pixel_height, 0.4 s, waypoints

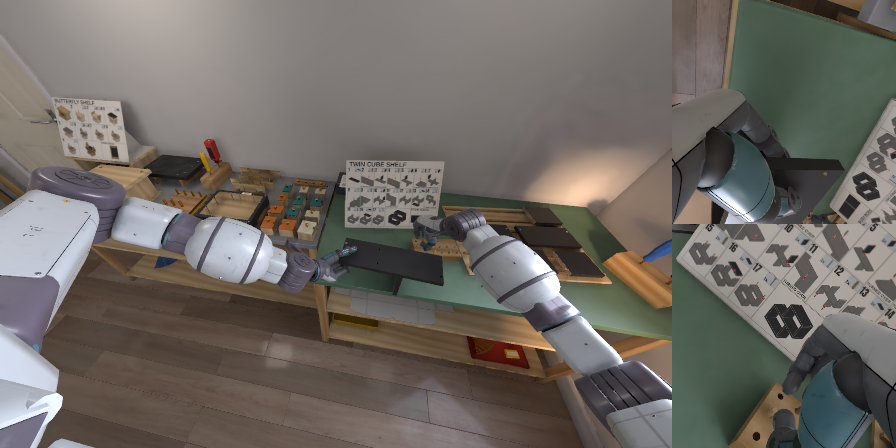R 341 689 592, 0 100 5, -19 -5 98, 10, tips 24 35 134, 27 75 135, 8 55 93. L 55 634 484, 80 1 60, 0 -100 1, 10, tips 21 -38 154, 29 -68 154, 6 -69 153. Base. Camera 754, 0 71 71, 100 0 0

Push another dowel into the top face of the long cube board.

R419240064500500500494t500507498i500496498m500499498 L351253120500500500490t501485496i501510496m500504498 B500500500
